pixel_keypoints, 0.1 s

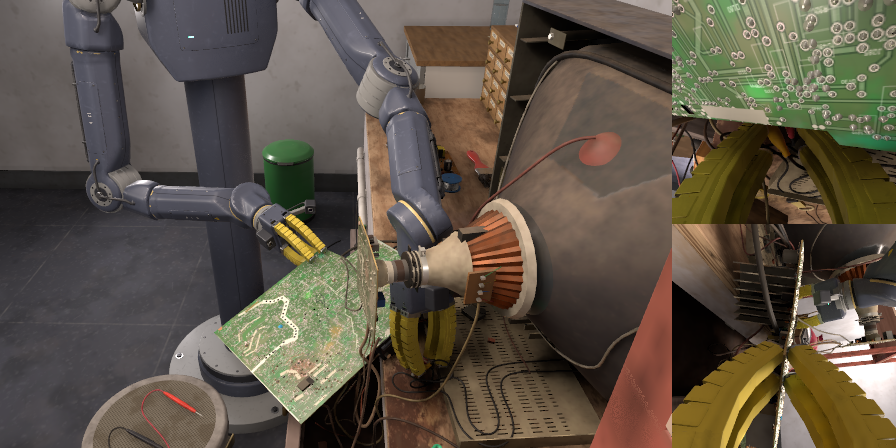R -34 69 1063, 68 46 -57, -15 -67 -73, 1. L 144 228 873, 7 98 21, 87 -16 46, 24. Camera 685, 0 -84 -54

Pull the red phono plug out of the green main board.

R445508499483554497481546501 L584603500596702498577712501
